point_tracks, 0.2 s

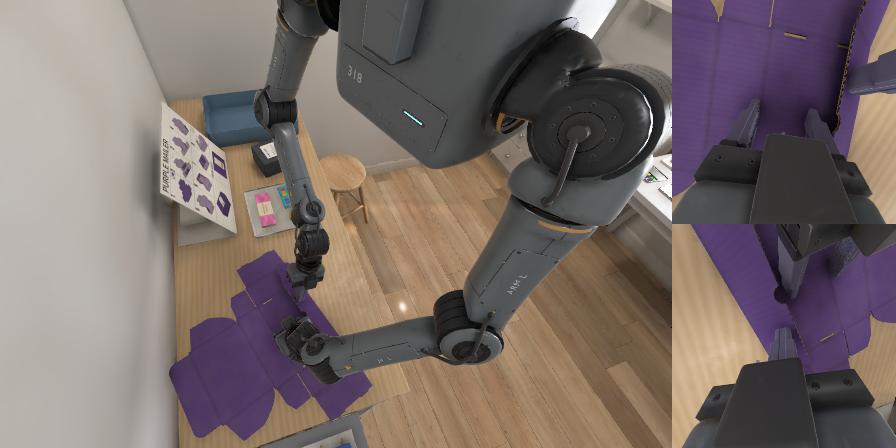R -106 210 931, -23 78 58, -86 12 -49, 0. L -137 301 895, -34 19 92, 80 -46 39, 66. Base. Camera 930, 6 -58 -81
0: (306.2, 265.7, 0.861)
1: (302.0, 293.4, 0.936)
2: (295.8, 294.9, 0.926)
10: (296.2, 335.1, 0.784)
11: (299.4, 320.4, 0.911)
12: (273.3, 338.2, 0.878)
base: (0.000, 0.000, 0.000)

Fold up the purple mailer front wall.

0: (307.2, 257.3, 0.882)
1: (302.9, 285.4, 0.956)
2: (296.7, 286.3, 0.947)
10: (298.1, 334.5, 0.793)
11: (301.3, 320.3, 0.921)
12: (275.5, 338.0, 0.887)
